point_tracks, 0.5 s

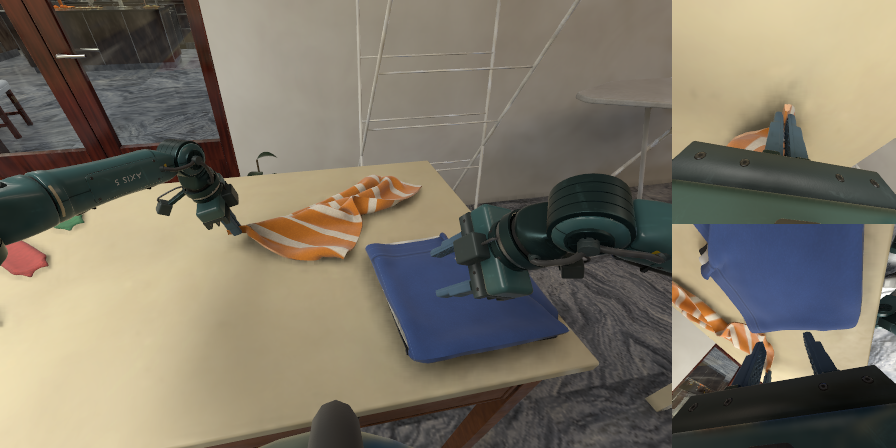R 165 74 458, -35 39 85, -1 91 -42, 53. L -231 10 685, 20 61 77, -24 -73 64, 4. Base. Head 0 40. Camera 649, 0 -76 -64
0: (508.0, 245.1, 0.356)
1: (438.9, 248.6, 0.473)
2: (445.8, 294.7, 0.442)
10: (206.9, 191.3, 0.593)
11: (234.5, 223.3, 0.693)
12: (234.7, 231.0, 0.678)
base: (0.000, 0.000, 0.000)
head: (-0.001, 0.700)

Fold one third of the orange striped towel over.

0: (508.1, 245.3, 0.355)
1: (439.0, 248.8, 0.473)
2: (446.0, 294.9, 0.442)
10: (206.8, 191.3, 0.592)
11: (234.4, 223.7, 0.692)
12: (234.7, 230.6, 0.678)
base: (-0.014, 0.073, 0.110)
head: (0.001, 0.700)
